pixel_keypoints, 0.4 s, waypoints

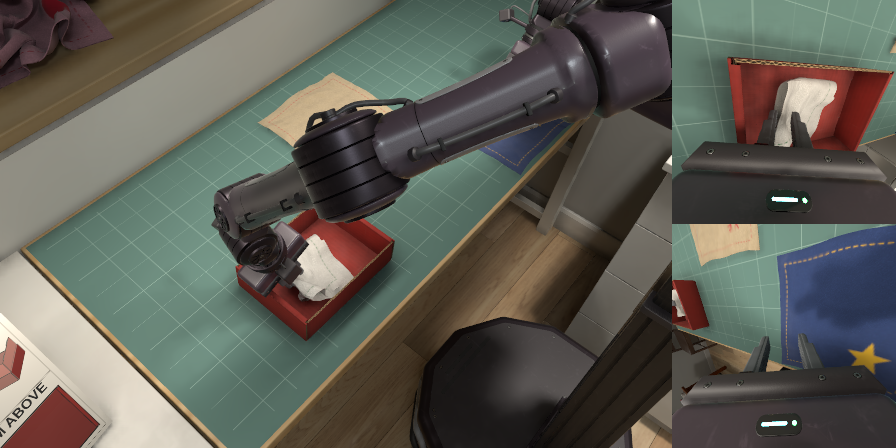R 345 -258 1333, -42 79 44, 53 -19 83, 40. L -78 88 1114, 23 34 91, 63 -77 13, 20. Base. Camera 979, 3 -61 -79

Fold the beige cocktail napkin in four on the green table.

R696234500 L434518464459549468440579461 B500500500
